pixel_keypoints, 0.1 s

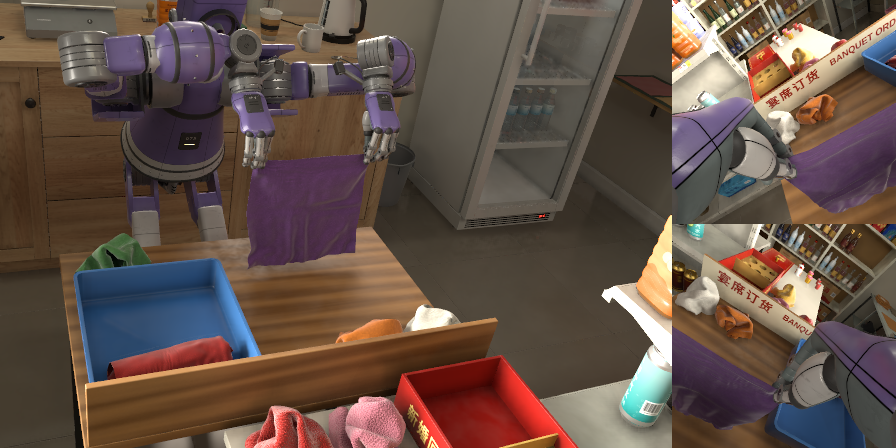R -156 -127 1404, -11 83 54, 38 54 -75, 0, tips 14 43 125, 20 51 126, 4 50 126, -12 47 122. L 72 -146 1505, -20 85 49, -38 -53 76, 0, tips 16 -42 126, 23 -53 127, 4 -46 125, -13 -47 122. Base. Camera 927, 16 -84 -52

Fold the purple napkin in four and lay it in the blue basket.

R426323500421402500424409500t503519493i499488495m501495497 L545323500530395502535403499t501477491i497515494m500505497r500500500 B500500500
